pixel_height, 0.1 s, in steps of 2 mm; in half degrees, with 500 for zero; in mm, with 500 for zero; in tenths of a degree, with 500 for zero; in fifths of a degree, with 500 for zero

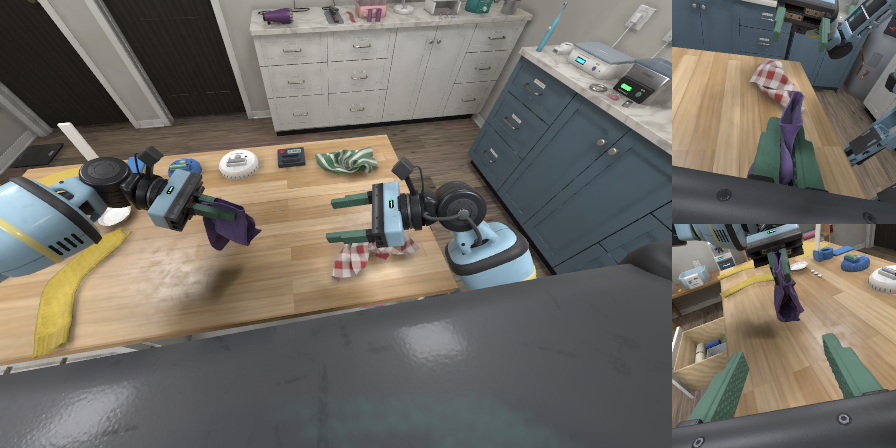R 0 362 264, -95 31 9, 10 1 100, 70. L -211 376 294, 95 31 -8, -9 1 -100, 8. Base. Head -10 55. Camera 1380, 0 82 57, 100 0 0

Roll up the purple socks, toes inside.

R335219509 L230211502500500500499 B500500500
